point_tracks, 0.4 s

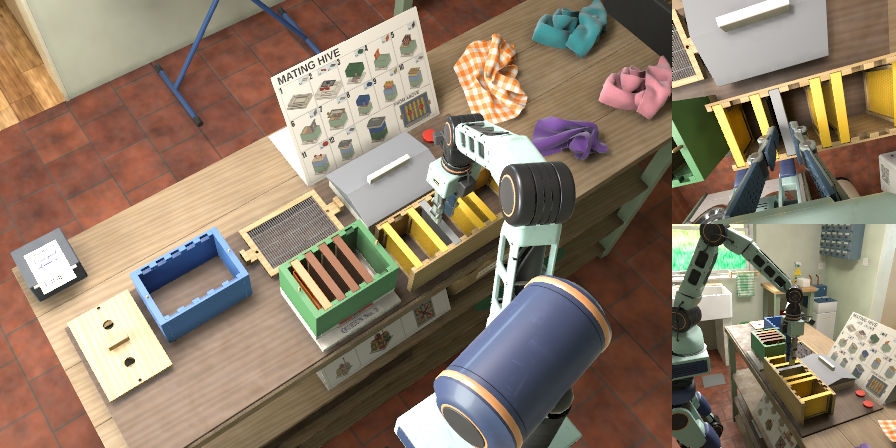R 239 -28 1643, -2 52 85, 82 -48 32, 23. Base. Camera 2403, 2 -51 -86
0: (450.8, 179.3, 1.541)
1: (434.8, 214.8, 1.637)
2: (449.8, 205.7, 1.650)
base: (0.000, 0.000, 0.000)

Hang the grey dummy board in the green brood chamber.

0: (450.5, 180.1, 1.543)
1: (434.6, 215.5, 1.638)
2: (449.7, 206.3, 1.652)
